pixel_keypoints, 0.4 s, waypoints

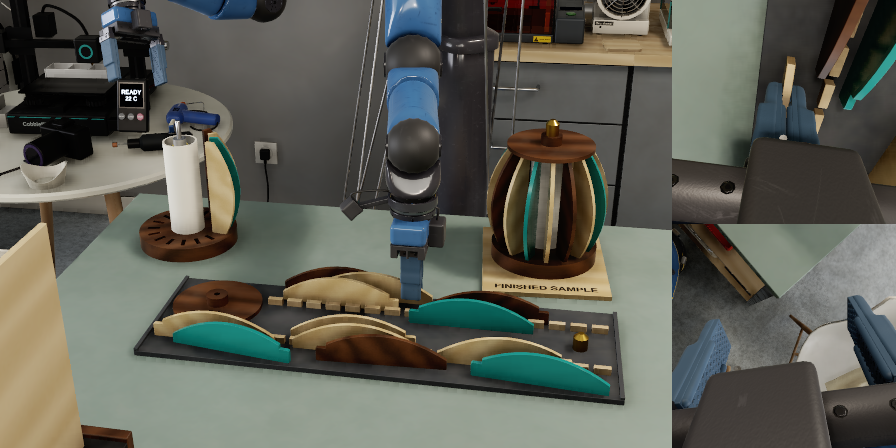R -367 -273 1786, 16 98 -10, -67 4 -74, 94. L 110 95 1407, 2 90 43, -21 43 -88, 5. Base. Camera 1593, -2 -90 -43

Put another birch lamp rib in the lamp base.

R293186500 L561421496563542492565534489 B500500500
